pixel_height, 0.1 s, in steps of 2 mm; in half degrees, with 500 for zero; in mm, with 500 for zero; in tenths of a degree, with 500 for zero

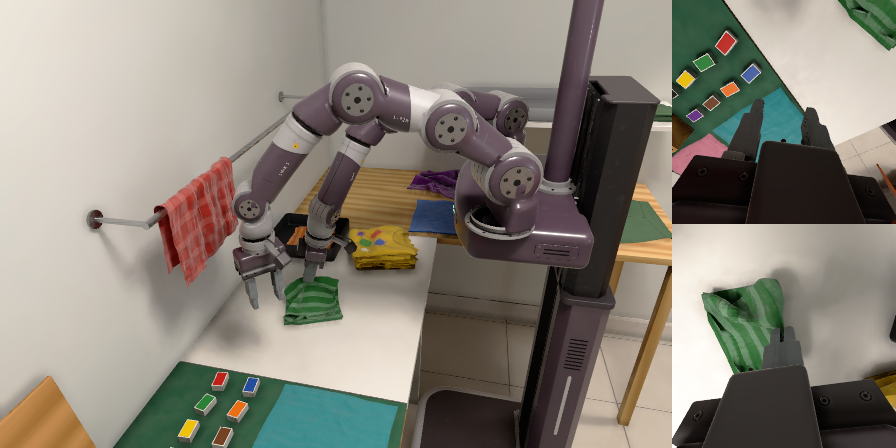R -108 721 1048, -26 96 14, -2 -15 99, 2. L -175 595 793, 0 100 0, 87 -1 48, 44. Base. Camera 1565, -2 48 88, 100 5 0

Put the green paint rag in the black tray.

R303271421503495501498 L265296485 B500500500
